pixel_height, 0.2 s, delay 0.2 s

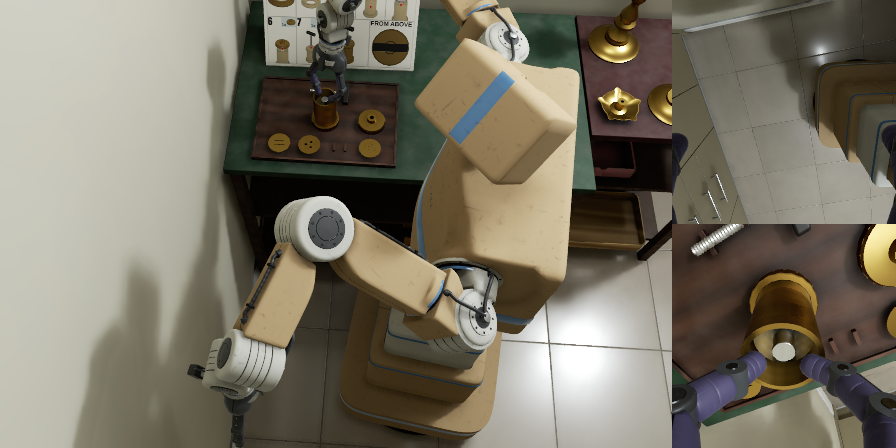R -39 1304 1012, -12 98 -17, 82 0 -57, 22, tips 0 -20 146, 0 19 146. L -159 1138 218, 0 100 0, 22 0 98, 126, tips 0 75 146, 0 -74 147. Base. Camera 1432, -1 90 44, 100 1 0

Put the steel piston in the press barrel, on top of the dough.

R323093127500500500501t500500500i500501500 L250398294500500500500 B500500500
